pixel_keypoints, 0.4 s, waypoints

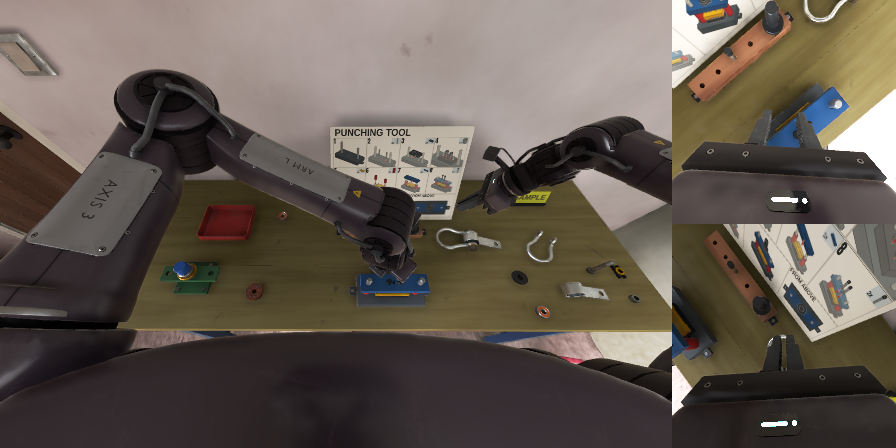R 354 -53 626, -35 30 89, 53 -71 46, 7. L 138 97 565, 27 28 92, 70 60 -39, 35. Base. Head 0 57. Camera 653, 0 -54 -84

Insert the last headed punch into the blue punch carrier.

R669441501622476498626464504 L540465721 B500500500 E501499
